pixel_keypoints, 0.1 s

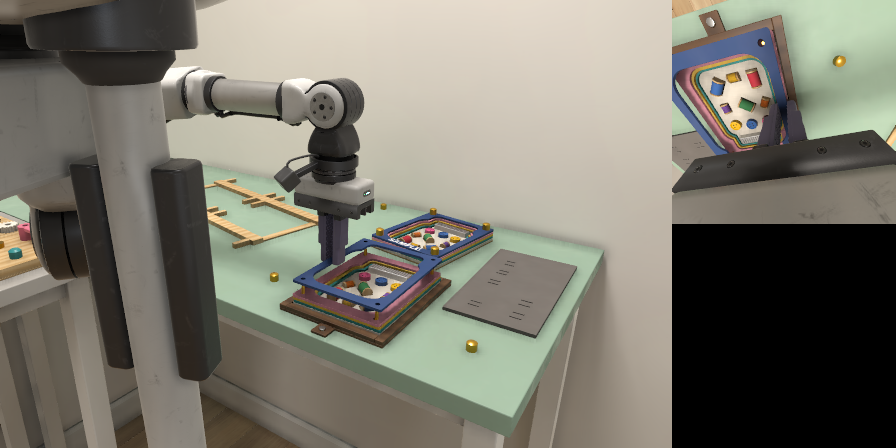R -5 46 788, -1 94 35, -82 -21 53, 11. Base. Camera 371, 1 -94 -35

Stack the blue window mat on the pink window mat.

R497430501503548503489542499 B500500500
